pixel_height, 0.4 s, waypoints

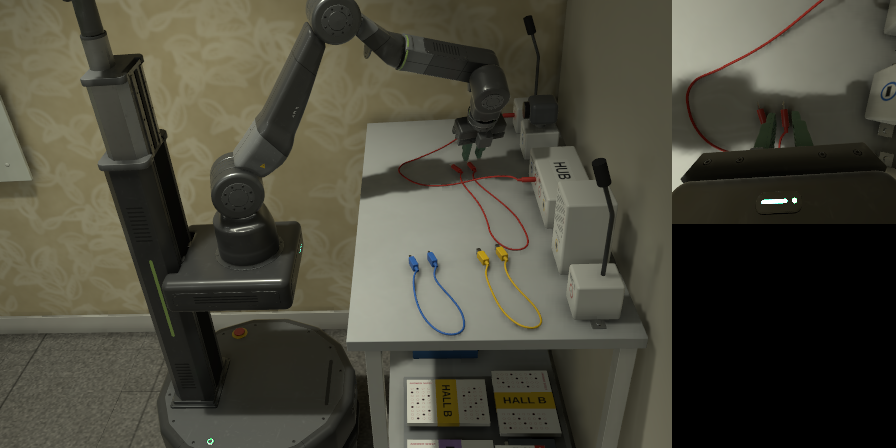R 256 800 1463, -9 91 42, 98 0 21, 22. Base. Camera 843, -5 55 83, 100 9 0

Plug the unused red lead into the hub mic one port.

R471163015500497500500 B500500500
